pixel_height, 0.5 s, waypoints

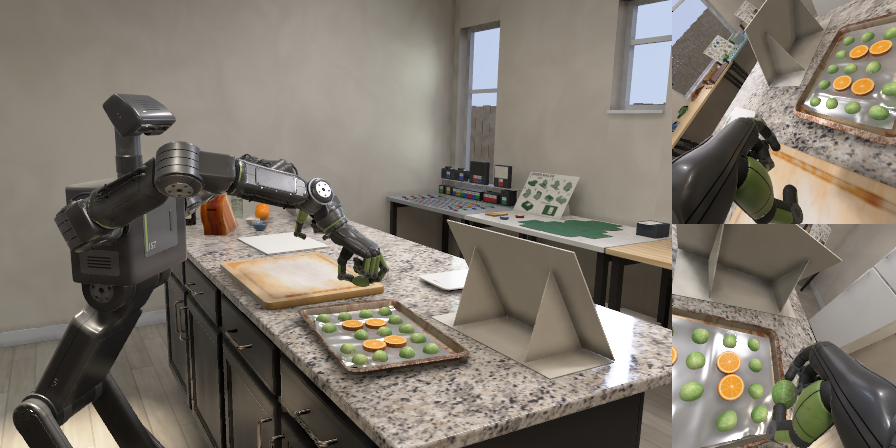R 57 367 1245, -1 100 0, 97 1 -22, 18, tips 17 22 106, 17 67 108, 6 44 68, -10 41 60, -22 41 54. L -63 357 1661, 1 100 1, -97 1 23, 30, tips 16 -16 107, 16 -78 107, 7 -43 74, -10 -40 66, -21 -39 59. Base. Camera 534, 0 18 98, 100 0 0

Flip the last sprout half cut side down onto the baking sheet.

R356318083499537500498t500500500i501497499m500500500r499500500l501500500 L313240178500500500499t500499500i500501500m500500500r500500500l500499500 B500500500
